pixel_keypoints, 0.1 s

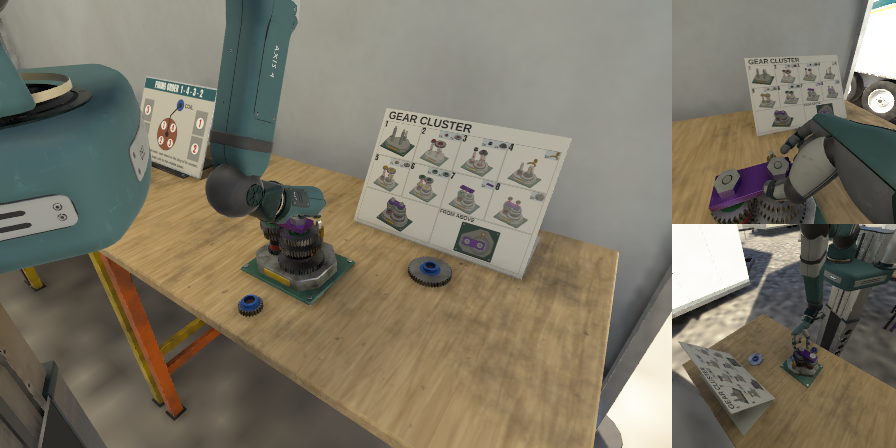R -74 -18 739, -20 31 93, 95 -18 26, 29, tips 14 17 124, 16 77 125, 6 44 70. Base. Camera 529, -2 -85 -53

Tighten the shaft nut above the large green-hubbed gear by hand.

R469450500451488501472482499t500501500i500499500m500499503 B500500500
